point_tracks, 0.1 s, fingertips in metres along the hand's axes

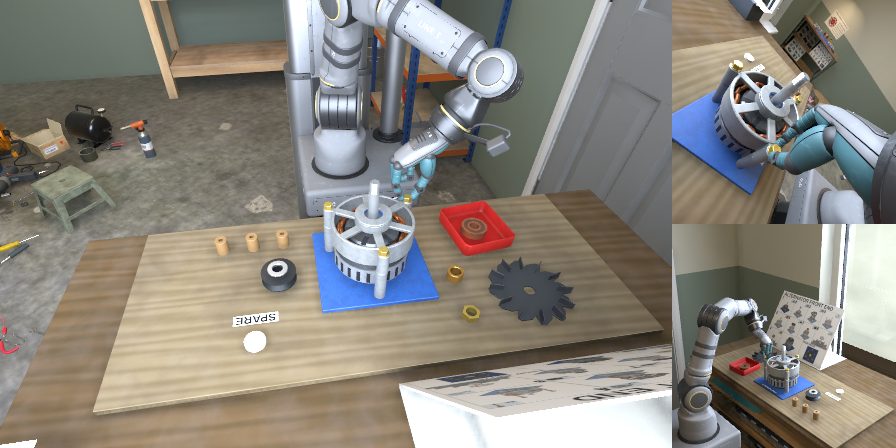R 119 -49 650, 1 74 67, -100 7 -6, 2, tips 12 29 104, 13 49 105, 6 38 53. Base. Camera 527, -1 -74 -67
0: (415.5, 128.5, 0.569)
1: (412.8, 193.1, 0.651)
2: (399.6, 193.9, 0.649)
3 thumb: (0.012, 0.029, 0.104)
4 index: (0.013, 0.049, 0.105)
5 middle: (0.006, 0.038, 0.053)
base: (0.000, 0.000, 0.000)

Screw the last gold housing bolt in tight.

0: (415.6, 127.9, 0.568)
1: (411.7, 192.1, 0.651)
2: (400.6, 194.3, 0.647)
4 index: (0.013, 0.048, 0.105)
5 middle: (0.006, 0.037, 0.053)
